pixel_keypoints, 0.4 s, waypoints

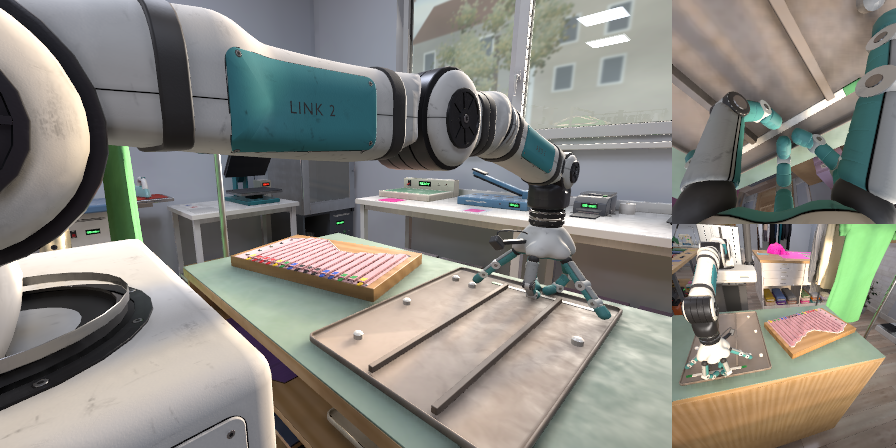R 416 146 681, 4 97 22, 76 -17 62, 19, tips 0 -18 133, 113 -36 129, 10 14 132, -10 14 132, -113 -37 129. Base. Camera 299, -2 -98 -21

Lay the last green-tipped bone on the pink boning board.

R706522502696610503702603498t500505500i500500500m498497501r503497501l500501500 B500500500
